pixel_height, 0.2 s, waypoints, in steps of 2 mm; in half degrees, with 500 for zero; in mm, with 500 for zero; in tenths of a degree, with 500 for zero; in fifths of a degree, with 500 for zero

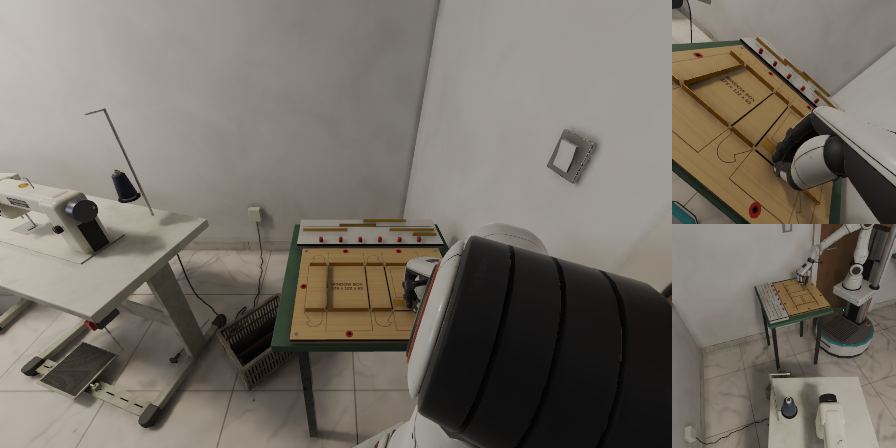R 218 634 497, 0 100 -6, -14 6 99, 0, tips 22 59 175, 33 74 177, 9 73 177, -14 58 86, -30 57 78. Base. Head -23 36. Camera 1473, 0 59 81, 100 0 0

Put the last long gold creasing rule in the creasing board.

R414302419500500500500t500501500i500500500m500500499r500500500l501500500 B500500500
